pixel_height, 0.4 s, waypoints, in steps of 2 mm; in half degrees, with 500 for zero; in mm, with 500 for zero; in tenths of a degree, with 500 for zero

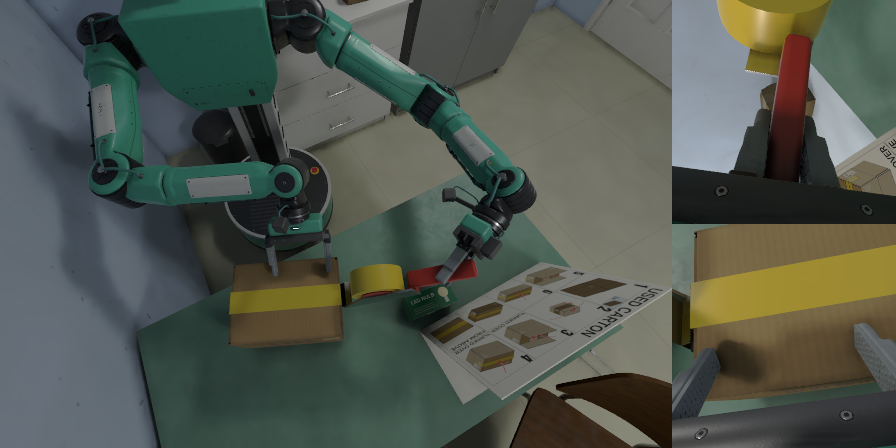R -97 664 194, 5 73 -68, -100 0 -8, 110. L 194 583 147, -60 36 -72, 47 88 5, 22. Base. Camera 1658, -3 91 41, 100 3 0

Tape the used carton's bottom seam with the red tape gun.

R301269491502500501501 L441278535500501505478 B500500500
